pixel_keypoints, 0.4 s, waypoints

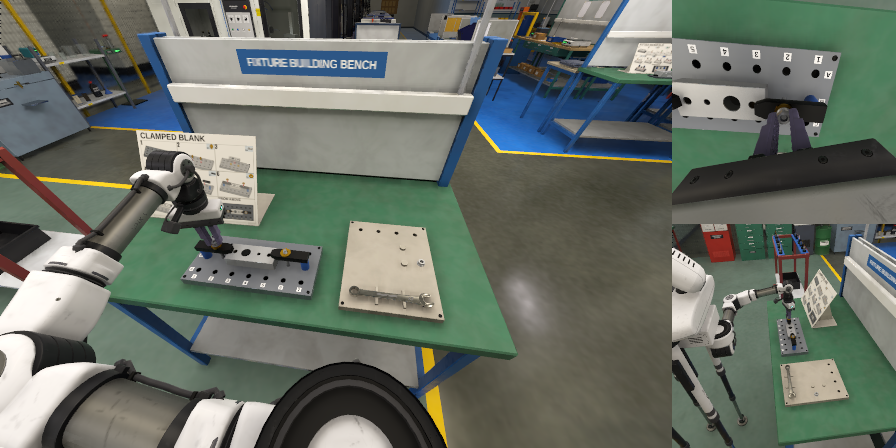R -337 44 617, 1 72 70, -99 12 -12, 16. Base. Head 8 44. Camera 546, 0 -72 -70

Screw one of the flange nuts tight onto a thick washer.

R359472500388520501368525499 B500500500
